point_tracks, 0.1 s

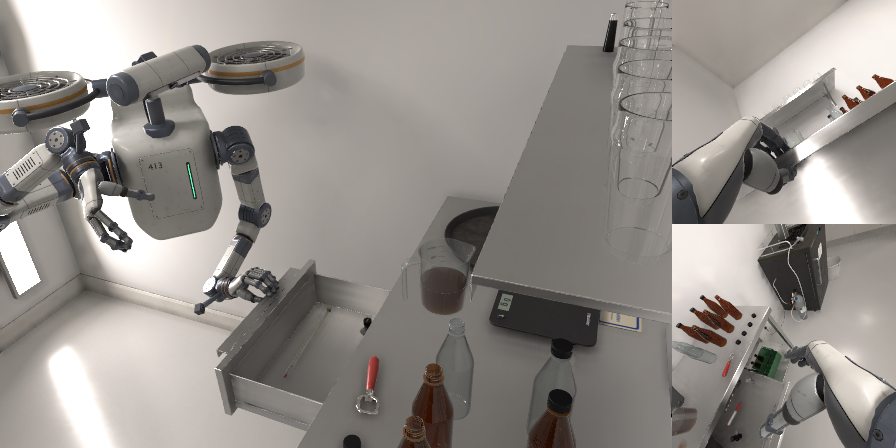R -403 -11 1123, 86 42 28, -19 79 -59, 96, tips 15 -12 123, 21 106 124, 4 106 125, -13 107 122, -28 104 102. L -179 196 1472, 85 40 -34, -13 78 61, 18, tips 16 -31 124, 21 -64 125, 5 -64 125, -12 -63 122, -27 -61 109. Camera 1013, -6 -86 -50
0: (78.4, 191.8, 1.089)
1: (148.0, 195.9, 1.157)
2: (125.1, 240.5, 1.089)
3: (0.015, -0.012, 0.123)
4: (0.021, 0.106, 0.124)
5: (0.004, 0.106, 0.125)
6: (-0.013, 0.107, 0.122)
7: (-0.028, 0.104, 0.102)
10: (232.8, 276.6, 1.513)
11: (267.7, 301.3, 1.484)
12: (268.5, 291.2, 1.461)
13: (0.016, -0.031, 0.124)
14: (0.021, -0.064, 0.125)
15: (0.005, -0.064, 0.125)
16: (-0.012, -0.063, 0.122)
17: (-0.027, -0.061, 0.109)

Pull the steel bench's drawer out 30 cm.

0: (78.2, 191.6, 1.089)
1: (147.9, 195.7, 1.157)
2: (124.9, 240.2, 1.089)
10: (232.4, 276.2, 1.513)
11: (267.3, 299.3, 1.480)
12: (267.9, 293.1, 1.466)
13: (0.017, -0.048, 0.118)
14: (0.021, -0.055, 0.122)
15: (0.005, -0.060, 0.123)
16: (-0.012, -0.061, 0.121)
